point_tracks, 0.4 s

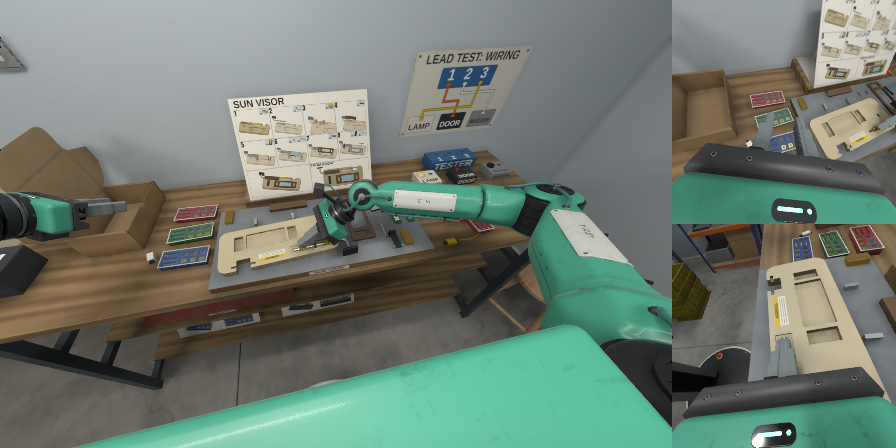R -89 50 620, -75 58 31, -28 -71 64, 0. L -459 -38 466, 18 -19 96, 97 18 -15, 30. Base. Head -12 48. Camera 561, 0 -67 -74
0: (335.4, 215.0, 0.582)
1: (302.9, 244.2, 0.613)
2: (301.4, 238.5, 0.626)
10: (21.3, 213.0, 0.350)
11: (120.0, 206.3, 0.463)
12: (99.7, 202.1, 0.470)
base: (0.000, 0.000, 0.000)
head: (-0.205, 0.836)

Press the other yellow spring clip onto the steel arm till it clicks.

0: (335.4, 217.0, 0.587)
1: (303.1, 245.8, 0.618)
2: (301.7, 240.2, 0.631)
10: (21.3, 213.0, 0.350)
11: (120.1, 206.3, 0.463)
12: (99.7, 202.1, 0.470)
